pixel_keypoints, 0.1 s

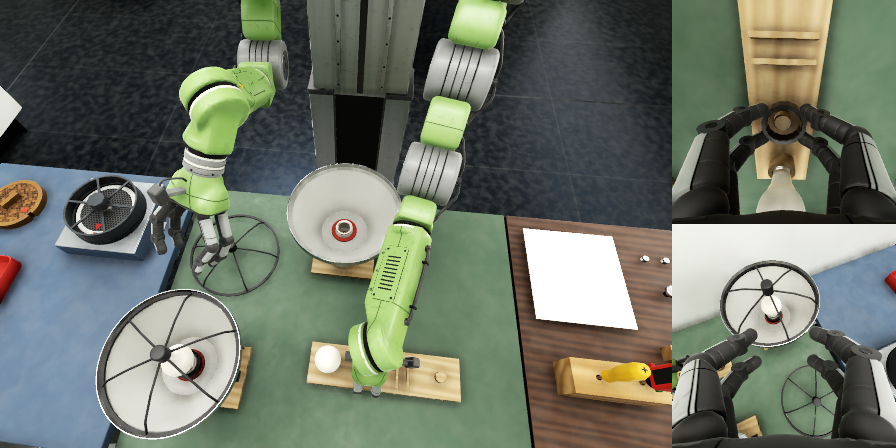R -248 49 606, -31 87 38, -87 -42 25, 57, tips 18 -37 146, 18 36 147, -18 36 147, -18 -36 147. L 69 315 795, 2 48 88, -12 87 -48, 34, tips 19 25 146, 18 -25 146, -18 -25 146, -18 25 146. Base. Camera 890, -2 -48 -88

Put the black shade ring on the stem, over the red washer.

R364444500371557499334525501t500499500i500500500m500500500r500500500 L535691463531722470531692463t499486495i500521494m500522492r500478493 B500500500
